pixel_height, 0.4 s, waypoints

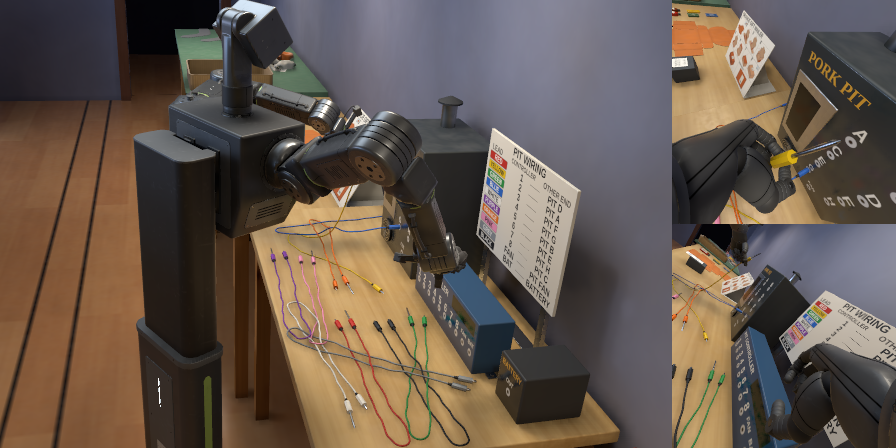R 269 747 1371, 13 94 32, 35 -34 87, 13, tips 14 22 91, 14 58 91, 6 37 62, -9 34 56, -18 33 50. L 127 698 1907, 69 67 -28, 2 -41 -91, 0, tips 14 -34 90, 17 -41 91, 6 -38 52, -9 -36 47, -19 -35 43. Base. Camera 994, 2 42 91, 100 -5 0

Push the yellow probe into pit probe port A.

R441276247500500500501t500500500i500499500m500500500r500500500l500500499 L358164293536516474500t504485490i503514488m500500501r500500500l501500500 B500500500
